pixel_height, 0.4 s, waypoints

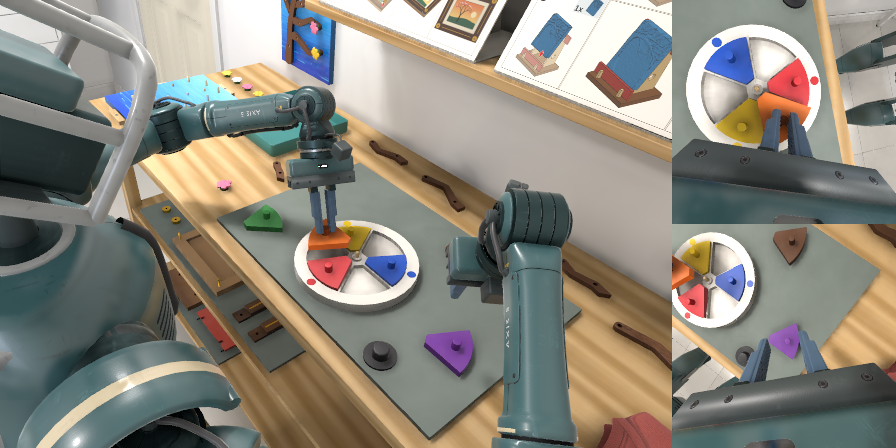R 214 487 486, 2 91 42, 100 0 -5, 40. L 8 549 696, 13 88 -45, -96 0 -28, 12. Base. Camera 628, 3 62 79, 100 -5 0

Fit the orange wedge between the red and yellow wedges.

R474290141 L324230069500504500488 B500500500
